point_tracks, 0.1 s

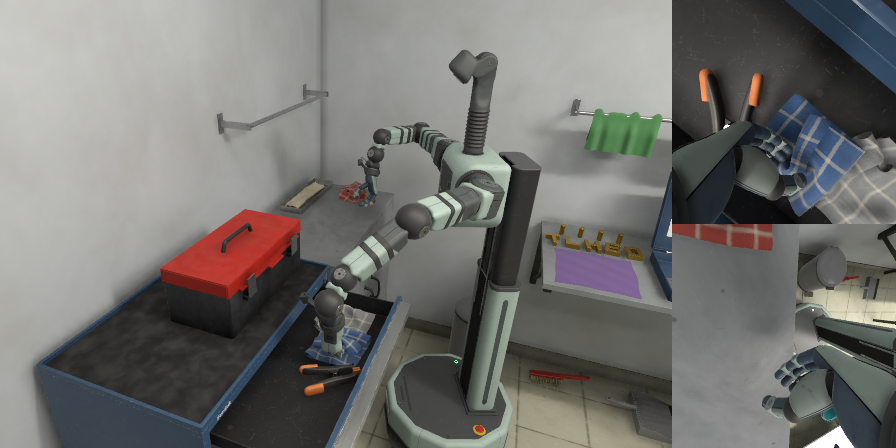R 92 -97 1880, -73 68 -7, 63 70 32, 24, tips 13 21 104, 18 57 105, 3 58 105, -11 58 102. L 1 314 1255, 29 17 94, 21 -97 11, 28, tips 13 -19 104, 18 -60 105, 3 -60 105, -10 -60 102. Base. Camera 1734, 2 -90 -44
0: (378.2, 179.9, 1.889)
1: (353.9, 195.7, 1.873)
2: (360.5, 203.4, 1.888)
3: (0.013, 0.021, 0.104)
4: (0.018, 0.057, 0.105)
5: (0.003, 0.058, 0.105)
6: (-0.011, 0.058, 0.102)
10: (321.9, 340.3, 1.142)
11: (337.3, 328.3, 1.258)
12: (333.7, 345.8, 1.253)
13: (0.013, -0.019, 0.104)
14: (0.018, -0.060, 0.105)
15: (0.003, -0.060, 0.105)
16: (-0.010, -0.060, 0.102)
base: (0.000, 0.000, 0.000)

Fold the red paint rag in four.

0: (378.1, 179.9, 1.889)
1: (353.9, 195.7, 1.873)
2: (360.6, 203.5, 1.887)
4: (0.018, 0.058, 0.105)
5: (0.003, 0.057, 0.105)
6: (-0.010, 0.058, 0.102)
10: (321.8, 340.5, 1.141)
11: (337.2, 328.6, 1.257)
12: (333.6, 345.9, 1.252)
